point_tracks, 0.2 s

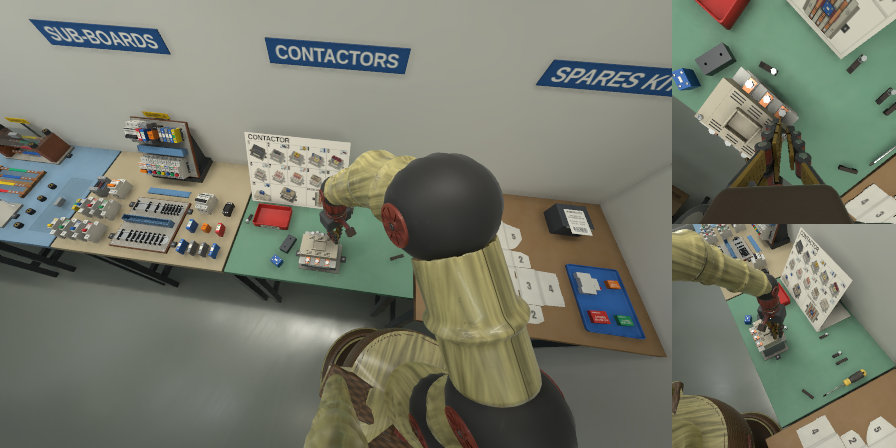R -1 45 885, 0 48 88, 81 -52 28, 8. Camera 933, 0 -47 -88
0: (334.7, 219.2, 0.780)
1: (331.7, 237.3, 0.882)
2: (337.8, 233.3, 0.889)

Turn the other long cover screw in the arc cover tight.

0: (335.8, 218.7, 0.780)
1: (332.3, 235.1, 0.886)
2: (339.2, 234.6, 0.887)
